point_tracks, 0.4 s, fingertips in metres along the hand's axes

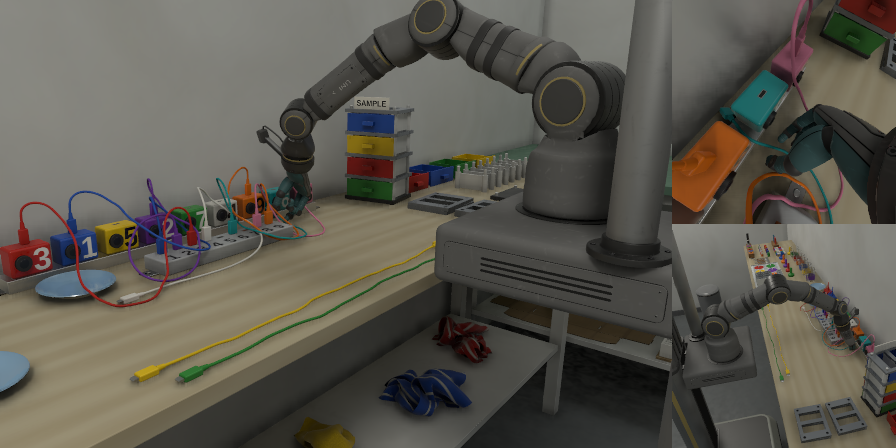R -114 -17 1223, -52 85 10, 57 26 78, 13, tips 13 21 104, 13 57 106, 5 36 62. Base. Camera 326, 0 -96 -26
0: (309.7, 165.0, 1.211)
1: (274.8, 212.7, 1.210)
2: (285.1, 217.0, 1.236)
3 thumb: (0.013, 0.021, 0.104)
4 index: (0.013, 0.057, 0.106)
5 middle: (0.005, 0.036, 0.062)
base: (0.000, 0.000, 0.000)

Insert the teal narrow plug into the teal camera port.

0: (309.5, 165.2, 1.211)
1: (275.7, 213.4, 1.212)
2: (283.8, 216.8, 1.233)
3 thumb: (0.013, 0.025, 0.104)
4 index: (0.013, 0.051, 0.105)
5 middle: (0.005, 0.037, 0.062)
